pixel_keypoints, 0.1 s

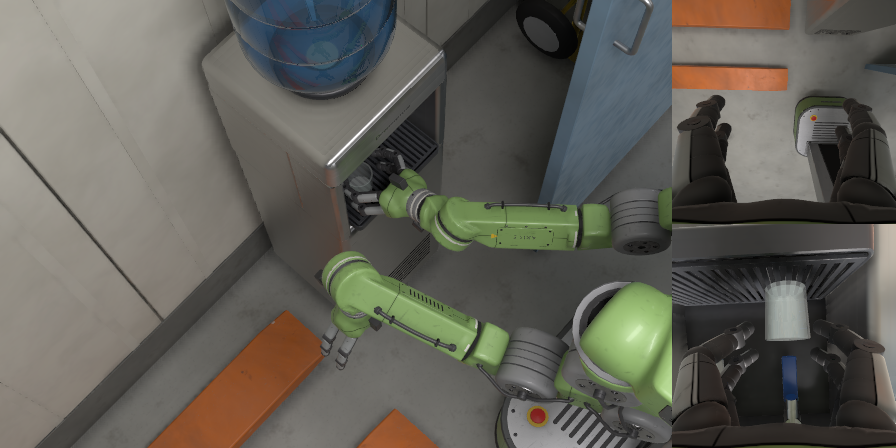R 54 -95 1896, -63 -38 68, -68 69 -25, 65, tips 18 -41 146, 18 40 147, -18 40 146, -18 -40 146. L 46 184 1755, 8 38 92, 69 -69 22, 126, tips 18 74 147, 18 -74 147, -18 -74 147, -18 74 147. Camera 1813, -8 -38 -92

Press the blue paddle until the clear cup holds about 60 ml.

R572463487553405492516446491t500500500i500500500m500500500r500500500 L520622500552609500497697500
